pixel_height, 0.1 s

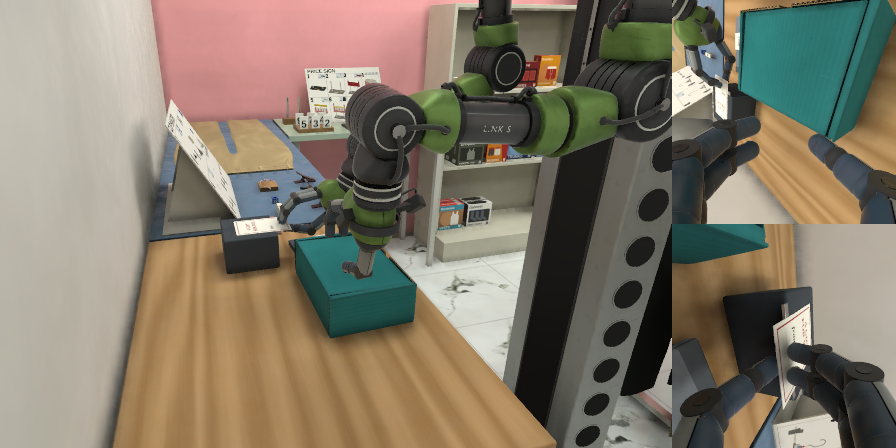R -106 386 924, -89 38 -26, -36 -93 -11, 4, tips 0 -12 145, 12 11 146, -12 9 147. L 11 305 632, -28 71 65, 28 71 -65, 40, tips 0 29 146, 12 -28 147, -12 -28 146. Base. Camera 464, 0 39 92, 100 0 0

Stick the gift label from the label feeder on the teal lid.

R288220079500500500496t500504500i500496500m500496500 L342246159500500500499t500500500i500500500m500500500 B500500500
